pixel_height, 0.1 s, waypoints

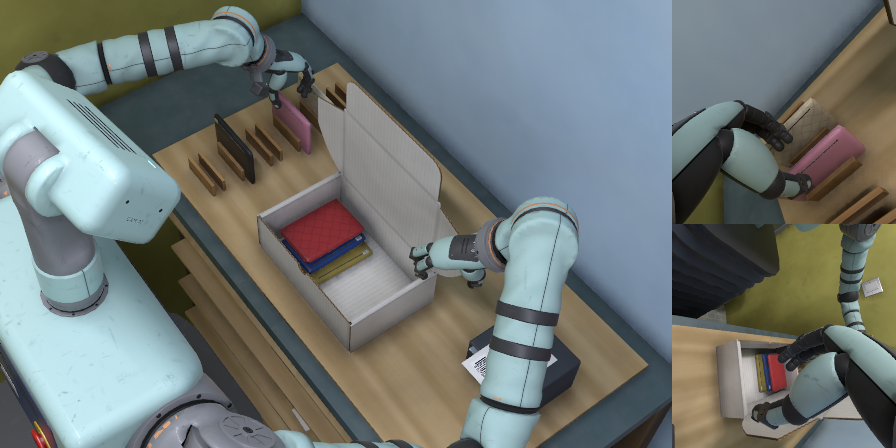R 155 1082 745, 5 96 27, -96 -3 27, 51, tips 13 8 105, 18 72 106, 3 71 105. L -68 1227 1213, 0 100 0, -81 0 -58, 38, tips 13 -14 104, 18 -64 105, 4 -65 105. Base. Camera 1334, 1 79 61, 100 -1 0

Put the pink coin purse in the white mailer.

R448276252500500500501t500499500i500500500m500500500 L290099100500500500491t500495500i500505500m500505500 B500500500
